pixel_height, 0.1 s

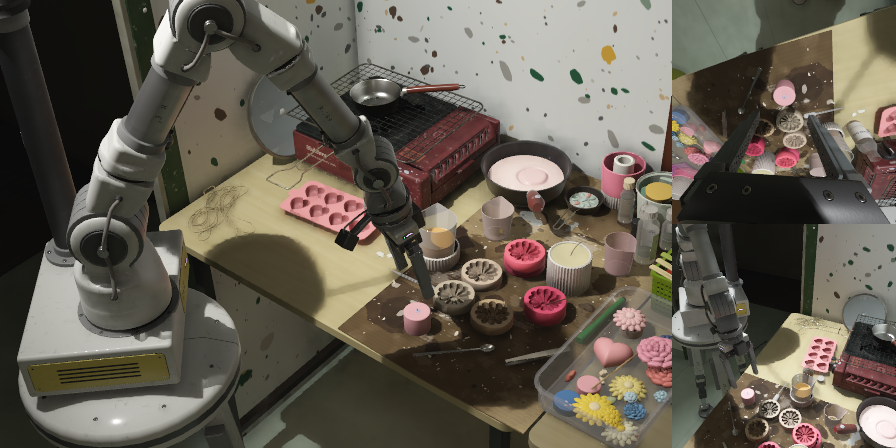R 47 1065 1231, 22 97 11, -46 0 89, 70. Camera 1179, -4 61 79, 100 7 0

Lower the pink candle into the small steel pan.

R413284095500500500500
